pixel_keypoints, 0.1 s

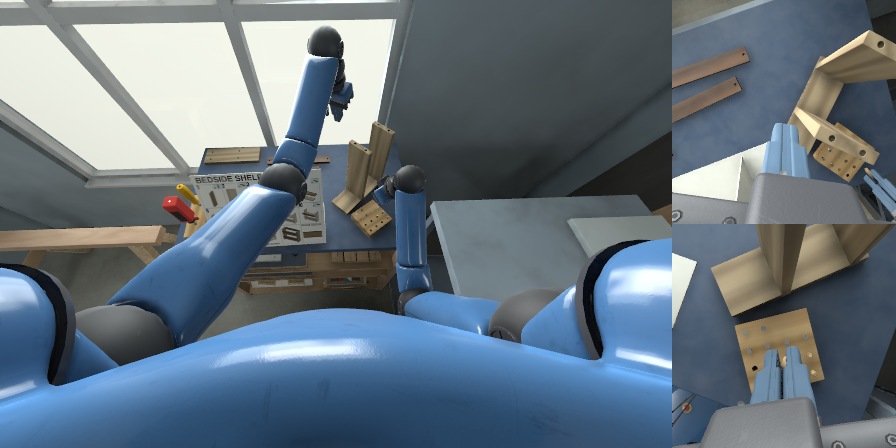R 150 -97 788, -16 6 98, 83 -53 17, 6. L 8 -342 708, 14 20 97, 89 40 -21, 0. Base. Head -2 62. Camera 1677, 0 -47 -88

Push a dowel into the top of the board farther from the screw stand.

R562431444545440454549437451 L496291499505339498498334501 B500500500
